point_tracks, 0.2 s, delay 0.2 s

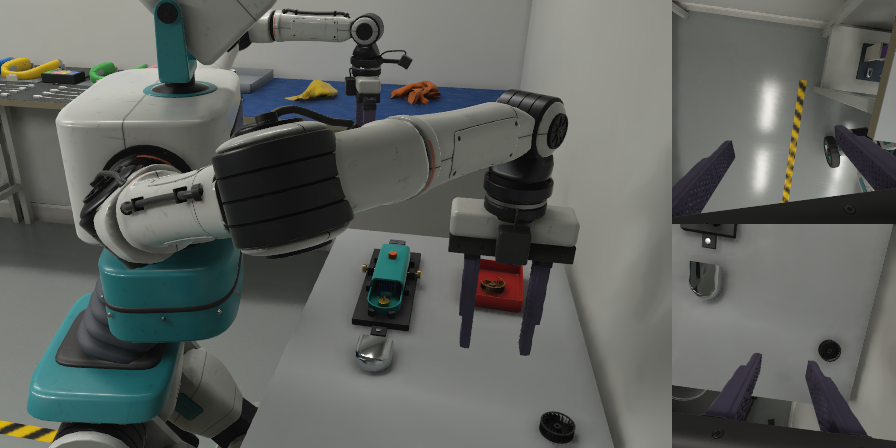R 187 134 718, -1 90 43, 98 9 -18, 57. L 64 -174 1389, -1 91 43, 7 42 -90, 128. Base. Camera 1373, 1 -90 -43
0: (507.6, 246.3, 0.667)
1: (461.0, 332.8, 0.725)
2: (527.9, 341.1, 0.711)
10: (364.6, 94.1, 1.338)
11: (366.9, 157.2, 1.322)
12: (359.4, 136.9, 1.455)
base: (0.000, 0.000, 0.000)

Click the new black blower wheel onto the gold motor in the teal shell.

0: (535.4, 271.8, 0.673)
1: (487.1, 355.5, 0.731)
2: (553.9, 364.2, 0.717)
10: (364.6, 94.1, 1.337)
11: (366.9, 157.1, 1.322)
12: (359.4, 136.8, 1.455)
